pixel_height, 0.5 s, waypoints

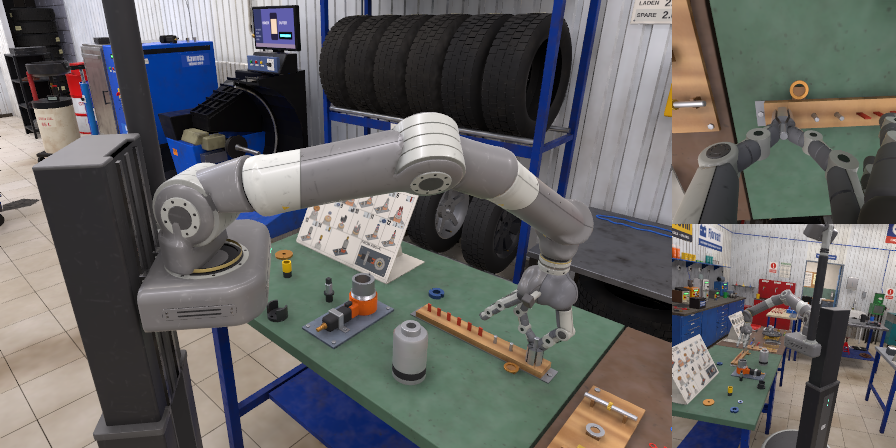R 431 666 870, -2 100 2, -64 -3 77, 6, tips 0 -16 176, 30 118 163, 0 13 178, -30 117 163. Base. Camera 752, -1 40 91, 100 2 0

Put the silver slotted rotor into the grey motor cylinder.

R538330102500500500494t500512495i500484510m500483492r500485509 B500500500
